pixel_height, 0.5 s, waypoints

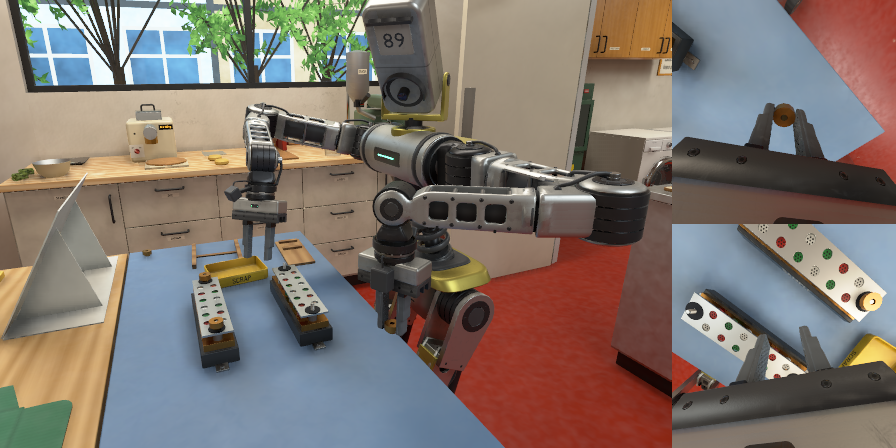R -177 367 918, -7 97 -22, -94 0 33, 39. L 90 392 658, 0 100 0, 78 0 -63, 25. Base. Camera 513, 0 31 95, 100 1 0

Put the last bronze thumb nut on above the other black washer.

R207233147485548509500 L363302131500500500475 B500500500
